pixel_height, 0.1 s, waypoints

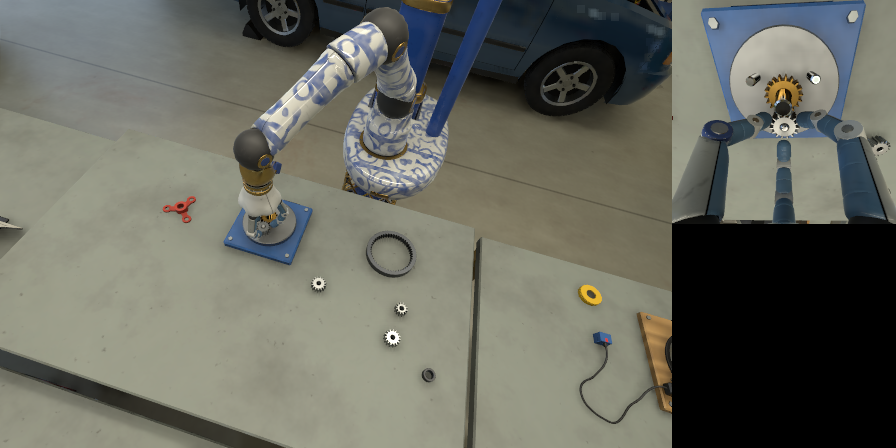R -105 703 464, -1 100 2, 67 2 -74, 34, tips 0 -25 147, 22 12 146, -22 13 146. Base. Camera 774, 9 82 56, 99 -11 0

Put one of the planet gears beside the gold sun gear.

R265213116500500500514t500490500i507505500m492505500 B500500500
